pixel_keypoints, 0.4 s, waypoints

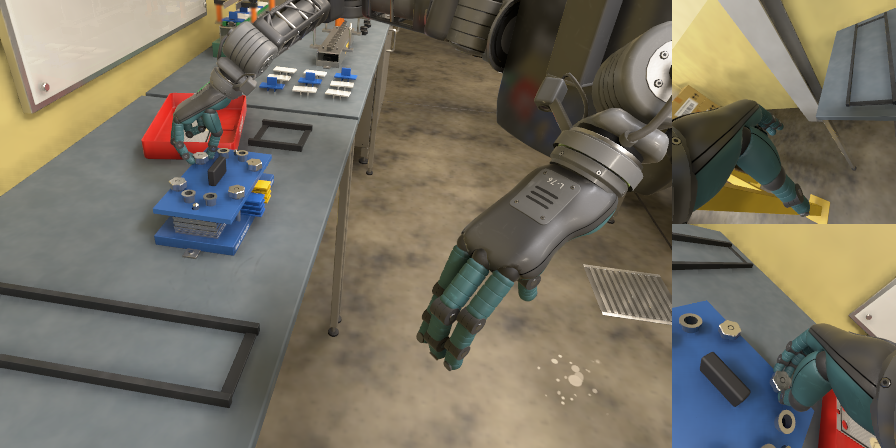R -261 -131 972, -5 83 55, -99 2 -12, 17, tips 6 29 123, 26 61 125, 9 63 125, -10 43 56. L 128 76 444, -5 83 56, 85 -26 46, 96, tips 15 12 123, 21 -106 124, 4 -106 125, -12 -107 122. Base. Camera 533, 5 -83 -56

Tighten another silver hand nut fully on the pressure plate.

R357306499370397499359398499t524532487i495485495m496482491r500500500 L681452499 B500500500
